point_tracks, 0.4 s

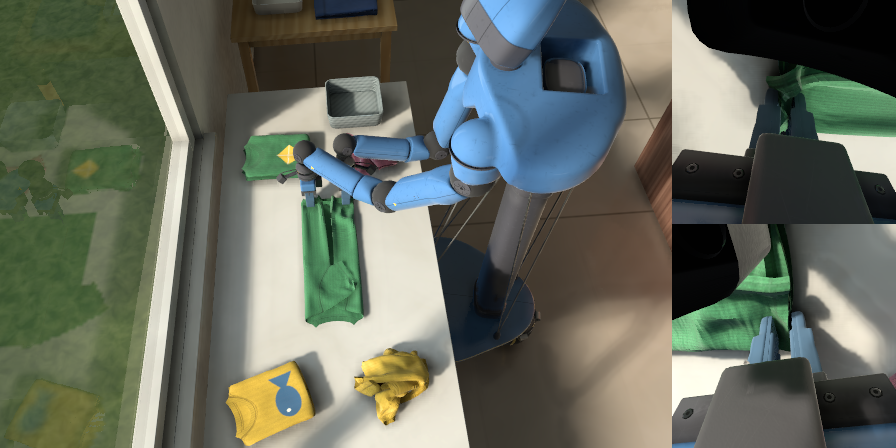R 34 -88 2068, 3 74 68, -5 -68 74, 16. L -88 -78 2072, 5 67 74, 5 74 -67, 12. Base. Camera 1676, -5 -56 -83
0: (344.2, 169.8, 1.987)
1: (345.2, 201.0, 2.055)
2: (344.6, 194.2, 2.082)
10: (306.5, 174.8, 1.983)
11: (309.7, 203.6, 2.061)
12: (309.5, 196.9, 2.082)
base: (0.000, 0.000, 0.000)

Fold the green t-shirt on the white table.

0: (344.2, 171.6, 1.985)
1: (345.0, 201.9, 2.056)
2: (344.6, 196.7, 2.076)
10: (306.5, 177.0, 1.981)
11: (309.7, 204.8, 2.061)
12: (309.6, 200.0, 2.077)
